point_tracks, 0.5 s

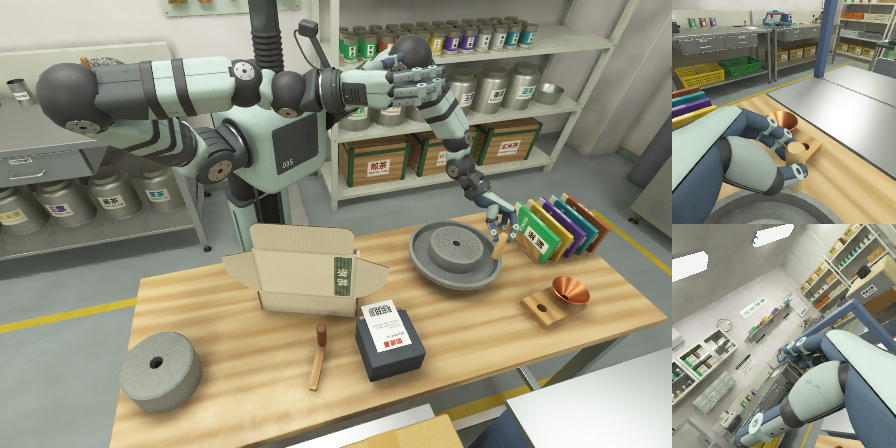R 121 -235 499, 88 -43 21, 44 57 -69, 81, tips 13 -10 103, 18 89 104, 3 90 105, -11 90 102. L 400 33 813, -5 99 -11, -100 -5 4, 14, tips 13 -27 104, 20 -54 105, 5 -53 105, -8 -35 48. Base. Camera 747, 0 -73 -68
0: (345.9, 92.8, 0.474)
1: (397.2, 56.9, 0.534)
2: (438.7, 73.7, 0.464)
3: (0.013, -0.010, 0.103)
4: (0.018, 0.089, 0.104)
5: (0.003, 0.090, 0.105)
6: (-0.011, 0.090, 0.102)
10: (500.4, 188.1, 0.826)
11: (493.4, 236.4, 0.814)
12: (507.6, 237.1, 0.812)
13: (0.013, -0.027, 0.104)
14: (0.020, -0.054, 0.105)
15: (0.005, -0.053, 0.105)
16: (-0.008, -0.035, 0.048)
base: (0.000, 0.000, 0.000)

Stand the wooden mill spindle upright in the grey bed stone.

0: (345.9, 92.7, 0.474)
1: (397.3, 56.9, 0.534)
2: (438.7, 73.6, 0.464)
10: (477.4, 171.1, 0.857)
11: (465.9, 216.2, 0.847)
12: (474.2, 217.6, 0.843)
13: (0.014, -0.041, 0.099)
14: (0.019, -0.046, 0.103)
15: (0.005, -0.046, 0.102)
16: (-0.008, -0.036, 0.047)
